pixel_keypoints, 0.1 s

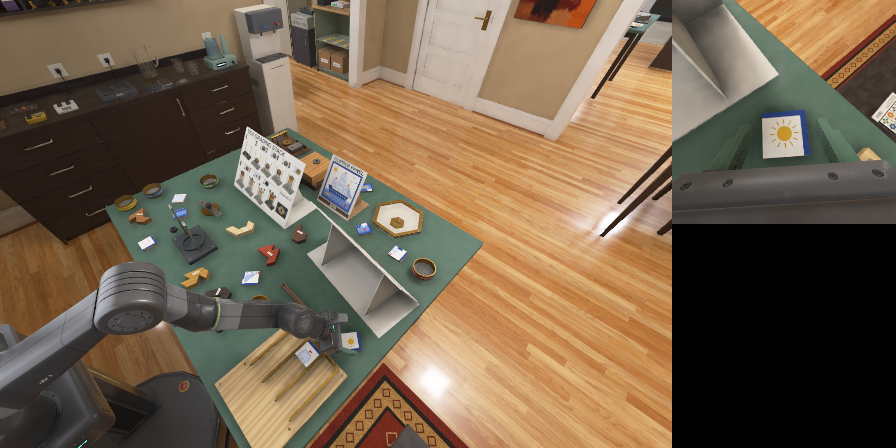R 43 353 861, 63 47 62, 12 73 -67, 74. Base. Camera 1728, -1 -68 -73

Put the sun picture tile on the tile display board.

R489659515512650513516696514 B500500500
